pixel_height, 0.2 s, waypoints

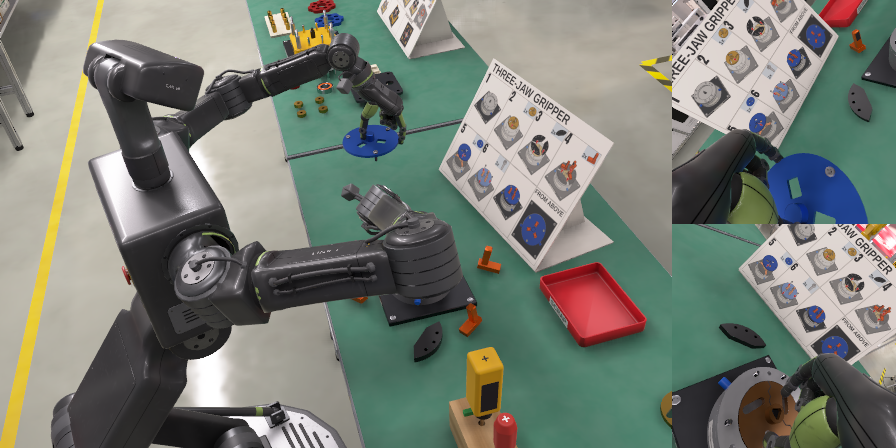R 54 918 1005, -1 100 0, 75 1 66, 28, tips 15 17 124, 15 76 125, 7 44 74, -10 40 66, -22 39 59. L 5 852 1353, -16 99 2, -97 -17 15, 48, tips 15 -4 125, 15 -90 126, 6 -45 63, -10 -43 56, -22 -42 51. Base. Camera 1003, -8 63 77, 99 12 0

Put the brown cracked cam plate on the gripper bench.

R418257080500500500501t500500500i500500500m500500499r500500500l500500500 L381136152500500500485t502480500i501521499m500500500r500500500l501501500 B500500500
